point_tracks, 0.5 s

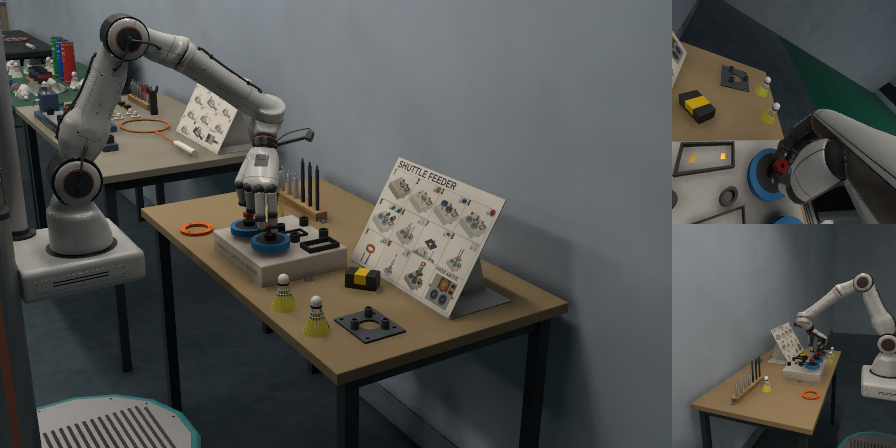R -168 1 2158, 1 94 35, -11 35 -93, 20, tips 21 46 176, 34 87 178, 9 88 177, -14 60 80, -31 59 72. Base. Camera 875, 0 -94 -35
0: (267.3, 178.5, 2.116)
1: (270.7, 220.6, 2.176)
2: (267.8, 226.1, 2.139)
3: (0.021, 0.046, 0.176)
4: (0.034, 0.087, 0.178)
5: (0.009, 0.088, 0.177)
6: (-0.014, 0.060, 0.080)
7: (-0.031, 0.059, 0.072)
base: (0.000, 0.000, 0.000)

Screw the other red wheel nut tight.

0: (267.3, 179.0, 2.115)
1: (273.4, 223.2, 2.162)
2: (264.1, 224.5, 2.153)
3: (0.024, 0.063, 0.171)
4: (0.032, 0.078, 0.175)
5: (0.008, 0.082, 0.175)
6: (-0.015, 0.061, 0.080)
7: (-0.030, 0.059, 0.073)
